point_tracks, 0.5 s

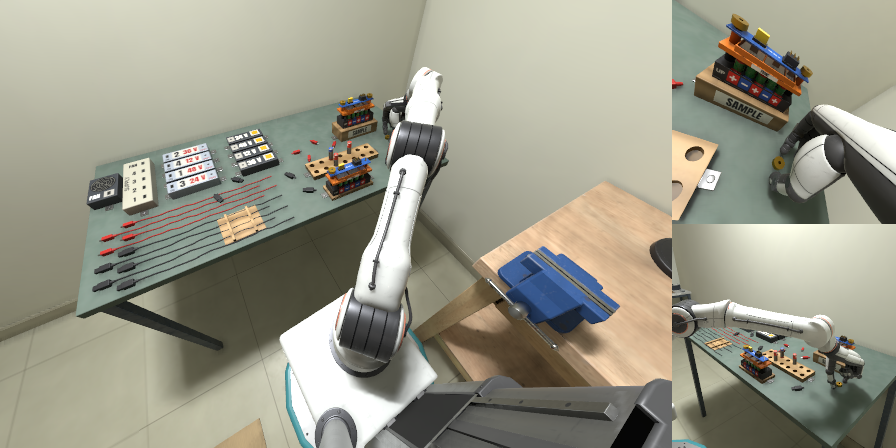R 234 -400 1002, 0 56 83, -25 -80 55, 22, tips 21 36 176, 22 96 178, 9 62 106, -14 57 94, -30 56 85. Base. Camera 589, 0 -60 -80
0: (393.2, 106.8, 0.903)
1: (389.3, 136.2, 0.991)
2: (385.7, 130.7, 1.014)
3: (0.021, 0.036, 0.176)
4: (0.022, 0.096, 0.178)
5: (0.009, 0.062, 0.106)
6: (-0.014, 0.057, 0.094)
7: (-0.030, 0.056, 0.085)
base: (0.000, 0.000, 0.000)

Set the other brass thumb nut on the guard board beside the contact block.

0: (393.2, 106.8, 0.904)
1: (389.0, 135.8, 0.993)
2: (386.0, 131.2, 1.012)
3: (0.021, 0.040, 0.176)
4: (0.021, 0.091, 0.178)
